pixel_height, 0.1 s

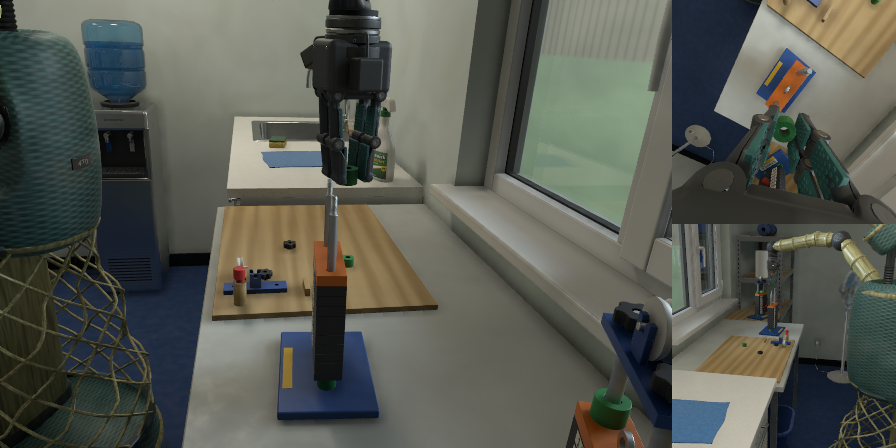R 20 151 621, 1 100 0, 91 -1 41, 23. Base. Camera 494, 1 35 94, 100 -4 0

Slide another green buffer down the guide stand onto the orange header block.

R336171335500500501491 B500500500
